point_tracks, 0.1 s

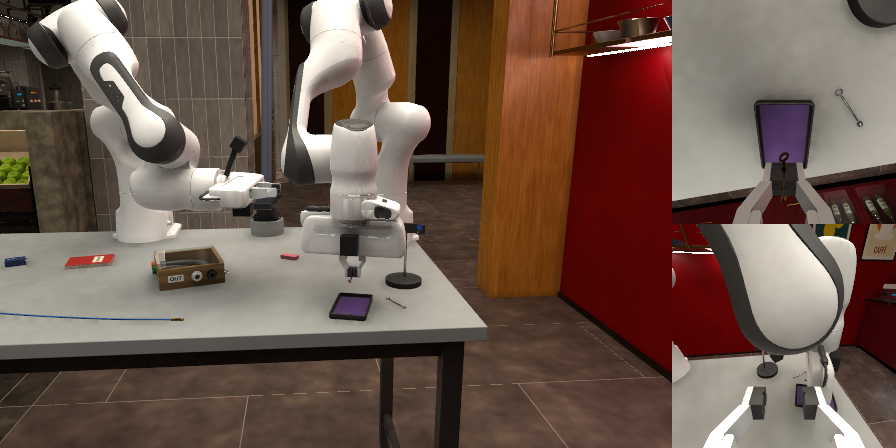R -128 -69 1055, 100 1 -5, -5 24 -97, 30. L 33 91 1010, 0 97 24, 98 4 -18, 1. Camera 1250, -1 -97 -24
0: (213.5, 188.8, 1.060)
1: (273.9, 187.0, 1.079)
2: (269.7, 191.4, 1.030)
10: (352.5, 209.6, 0.981)
11: (357.4, 270.2, 1.008)
12: (346.7, 269.5, 1.012)

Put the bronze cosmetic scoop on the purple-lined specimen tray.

0: (209.0, 188.7, 1.061)
1: (269.4, 187.0, 1.080)
2: (265.1, 191.3, 1.031)
10: (352.3, 213.2, 0.983)
11: (356.9, 273.6, 1.009)
12: (346.7, 273.0, 1.013)
